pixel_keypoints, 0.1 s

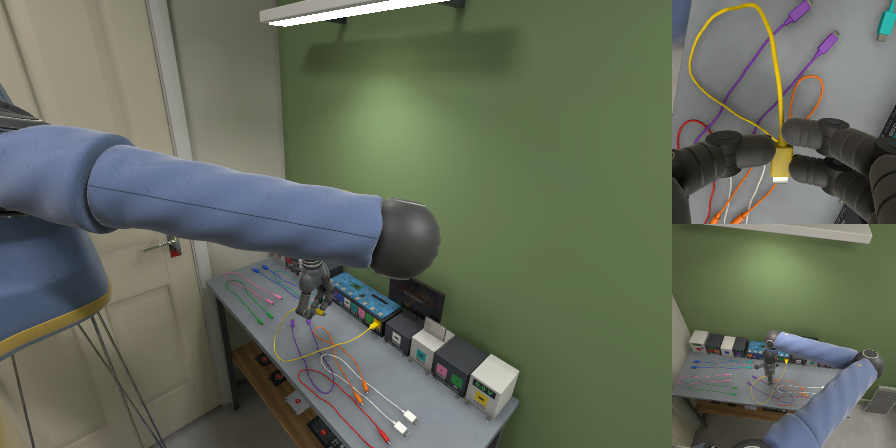R -62 273 1049, 4 88 47, 56 -40 72, 6, tips 0 -18 158, 15 7 161, -15 15 160. Base. Camera 814, 1 -91 -41

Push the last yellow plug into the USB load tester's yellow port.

R492592468492642472494636467t500521487i500482489m500483491 B500500500
